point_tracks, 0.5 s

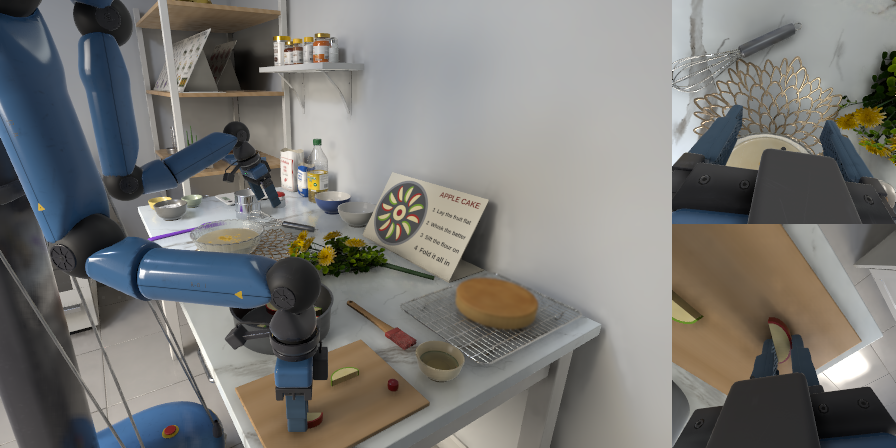R -58 292 603, 0 94 34, 1 34 -94, 20. L -217 -81 1255, 31 79 53, 61 26 -75, 94. Base. Camera 502, 0 -94 -34
0: (294.6, 348.5, 0.562)
1: (298.2, 404.2, 0.622)
2: (296.2, 424.9, 0.584)
10: (250.6, 164.8, 1.191)
11: (275.5, 201.6, 1.212)
12: (258.2, 193.9, 1.297)
base: (0.000, 0.000, 0.000)

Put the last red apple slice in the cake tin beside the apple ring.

0: (293.5, 330.9, 0.555)
1: (297.3, 389.8, 0.612)
2: (295.4, 407.9, 0.578)
